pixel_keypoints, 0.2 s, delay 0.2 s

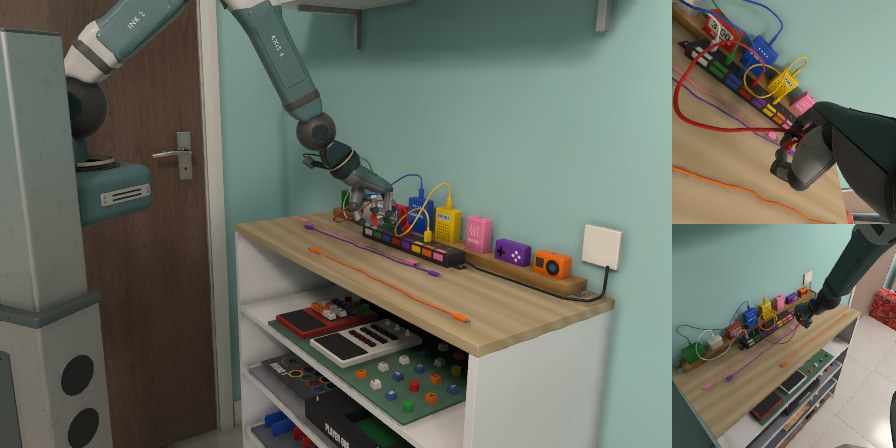R 81 8 1183, 9 98 17, 93 -14 34, 0, tips 17 35 107, 19 56 109, 7 45 62. Base. Camera 376, 1 -97 -24

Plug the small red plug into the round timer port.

R562433449563526447569524444t503516491i503485491m500500499 B500500500
